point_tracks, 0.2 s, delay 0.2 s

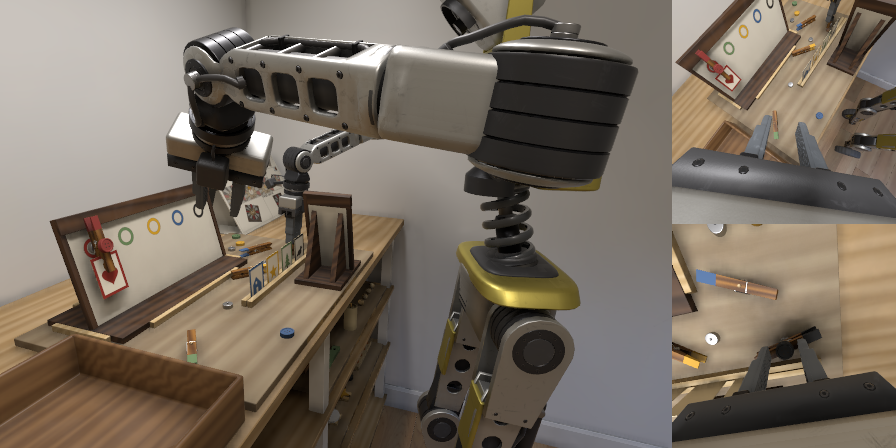R -115 34 1133, -9 95 30, 30 -26 92, 38. L -159 -29 568, -24 59 77, 96 23 13, 34. Base. Camera 406, 2 -96 -27
0: (294.9, 192.6, 1.097)
1: (287.9, 239.0, 1.106)
2: (296.4, 232.7, 1.159)
10: (220.9, 134.7, 0.475)
11: (237.8, 206.1, 0.571)
12: (197.6, 196.6, 0.564)
base: (0.000, 0.000, 0.000)

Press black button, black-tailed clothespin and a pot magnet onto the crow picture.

0: (311.2, 196.9, 1.095)
1: (289.2, 238.3, 1.105)
2: (294.8, 232.0, 1.160)
10: (221.1, 134.6, 0.475)
11: (237.9, 206.0, 0.571)
12: (197.7, 196.5, 0.564)
